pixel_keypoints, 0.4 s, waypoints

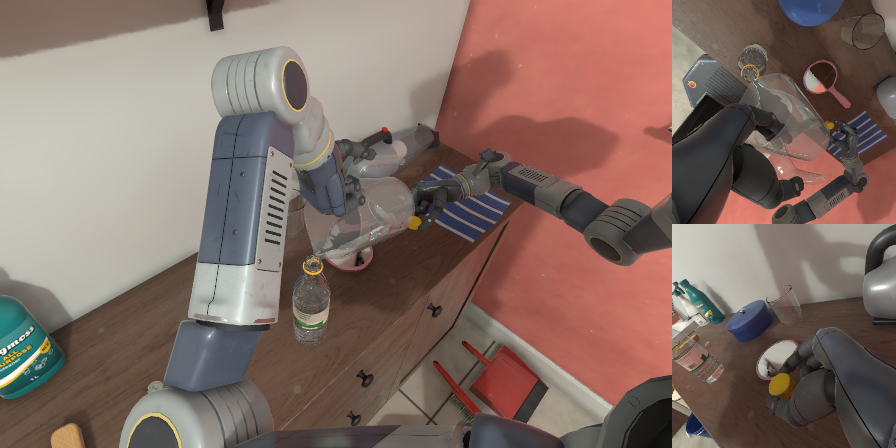R 173 -5 893, -48 83 -29, -86 -40 31, 14, tips 15 25 125, 15 64 125, 7 45 62, -10 43 56, -22 41 51. L 35 -72 567, 70 -16 69, 31 -80 -51, 42, tips 16 -19 124, 24 -75 125, 7 -75 126, -10 -43 56, -22 -42 50. Camera 696, 7 -71 -70

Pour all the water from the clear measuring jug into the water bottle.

R598431500580498502572492498t501517496i503482494m500500500r500500500l501500500 L456438499528401503517443491t502466489i498518496m498519494r500501500l501501500
